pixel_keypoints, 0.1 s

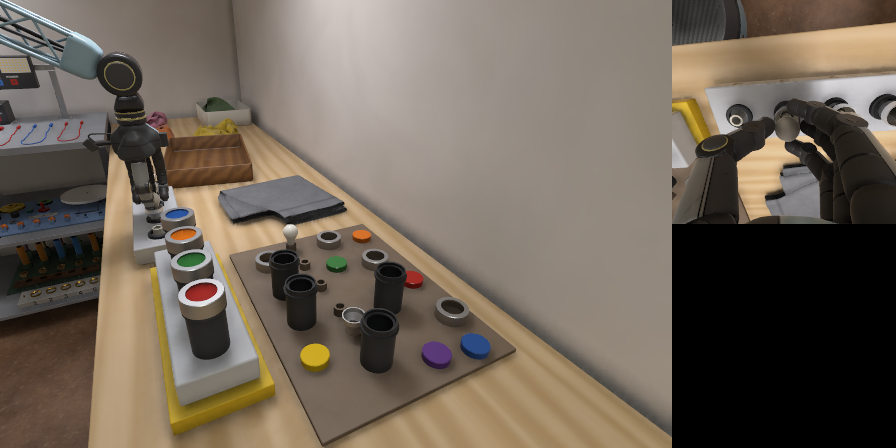R -449 -65 908, -1 89 47, -33 -44 83, 33, tips 0 -24 175, 30 12 175, 0 32 179, -30 13 175. Camera 1279, 2 -89 -46

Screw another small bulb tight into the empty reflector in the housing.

R303386500313467492315450508t500487500i500518502m500507499r500517502
